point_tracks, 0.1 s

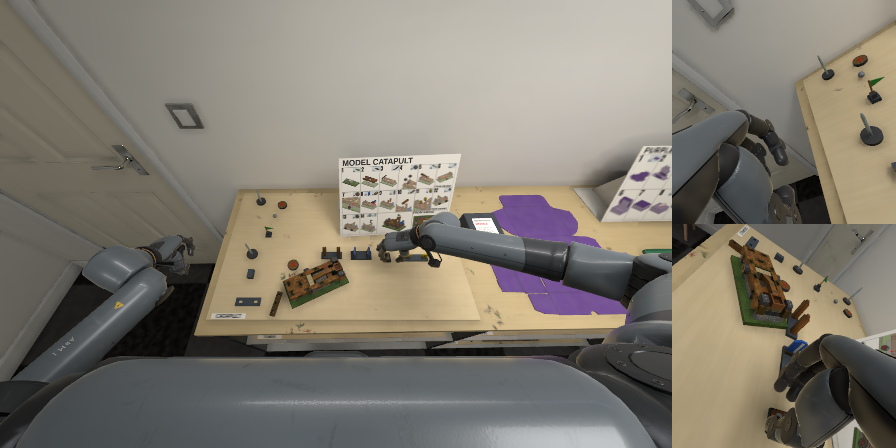R 189 116 761, 6 59 80, -95 -20 23, 26, tips 17 26 123, 25 68 124, 6 68 125, -13 40 67. L -422 106 640, 0 56 83, 27 80 -54, 10, tips 17 -28 108, 26 -65 109, 6 -44 75, -13 -40 66. Base. Head 0 56. Camera 773, 0 -56 -83
0: (396.1, 238.1, 0.664)
1: (397.5, 258.7, 0.756)
2: (383.8, 255.5, 0.766)
3: (0.017, 0.026, 0.123)
4: (0.025, 0.068, 0.124)
5: (0.006, 0.068, 0.125)
6: (-0.013, 0.040, 0.067)
10: (160.6, 238.8, 0.541)
11: (187.0, 264.7, 0.632)
12: (188.0, 255.3, 0.649)
13: (0.017, -0.028, 0.108)
14: (0.026, -0.065, 0.109)
15: (0.006, -0.044, 0.075)
16: (-0.013, -0.040, 0.066)
base: (0.000, 0.000, 0.000)
head: (-0.001, 0.976)

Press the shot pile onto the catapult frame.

0: (396.2, 233.1, 0.674)
1: (396.0, 251.9, 0.771)
2: (382.5, 250.9, 0.775)
3: (0.017, 0.025, 0.123)
4: (0.025, 0.068, 0.125)
10: (160.5, 238.8, 0.541)
11: (187.0, 264.8, 0.632)
12: (188.0, 255.3, 0.649)
13: (0.017, -0.027, 0.108)
15: (0.006, -0.043, 0.074)
16: (-0.013, -0.041, 0.067)
